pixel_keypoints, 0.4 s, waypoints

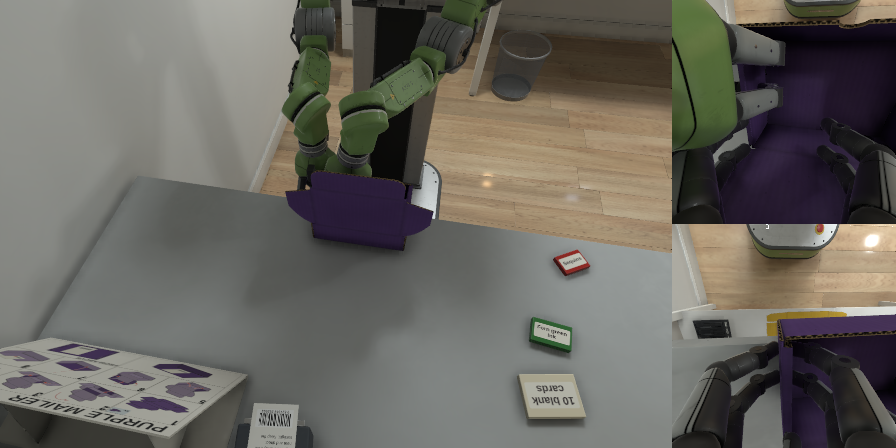R -30 -64 1032, 11 64 76, 97 8 -21, 3, tips 19 -10 143, 18 9 142, -18 9 143, -18 -10 143. L 5 -33 950, -17 62 76, 97 25 2, 79, tips 18 48 146, 18 -48 146, -18 -48 146, -18 48 147. Base. Camera 1643, -3 -57 -82

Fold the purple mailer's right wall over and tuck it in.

R479402500483458499489459501t500512494i500482491m500477487r500522489 L513420506525487506478469506t500499500i500500500m500499500r500500500 B500500500
